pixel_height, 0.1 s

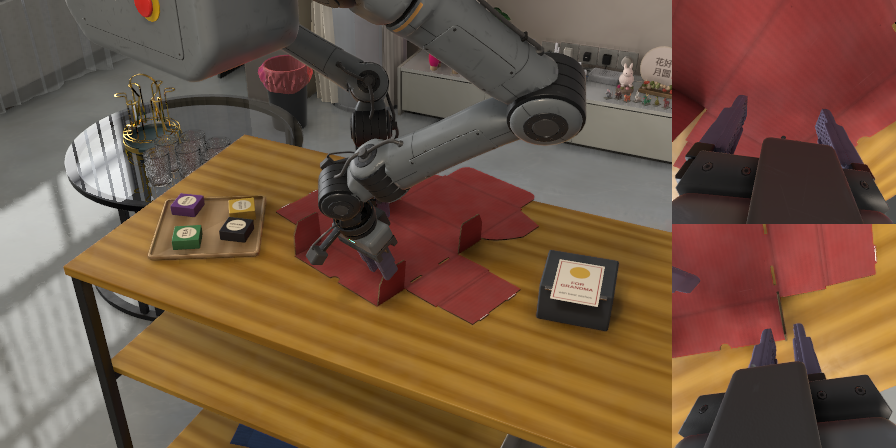R 44 847 1166, 31 91 29, 68 0 -73, 24. L 43 890 1370, 3 100 -3, -27 -2 -96, 84. Base. Camera 933, -2 54 84, 100 4 0

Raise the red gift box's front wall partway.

R381265086500500500500 L374232026503517503500
